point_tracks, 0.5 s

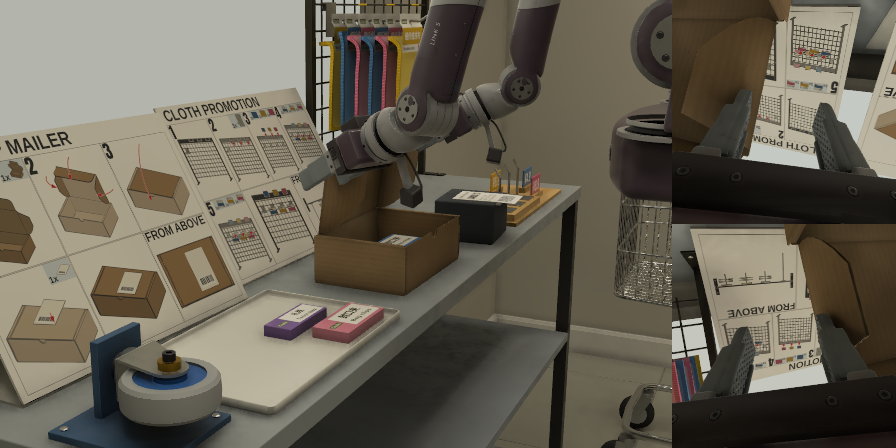R 117 -131 1582, -86 46 22, -13 22 -97, 59. L -15 -70 1337, -59 34 73, -73 15 -66, 59. Base. Camera 415, 0 -97 -23
0: (463.9, 113.9, 1.556)
1: (403.7, 144.7, 1.621)
2: (401.0, 151.0, 1.544)
10: (376.0, 142.1, 1.249)
11: (304.5, 178.3, 1.310)
12: (344.6, 171.9, 1.363)
base: (0.000, 0.000, 0.000)

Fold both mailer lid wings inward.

0: (488.9, 126.5, 1.540)
1: (427.1, 157.1, 1.605)
2: (425.7, 164.2, 1.527)
10: (406.2, 157.9, 1.233)
11: (332.4, 193.8, 1.295)
12: (372.5, 186.6, 1.348)
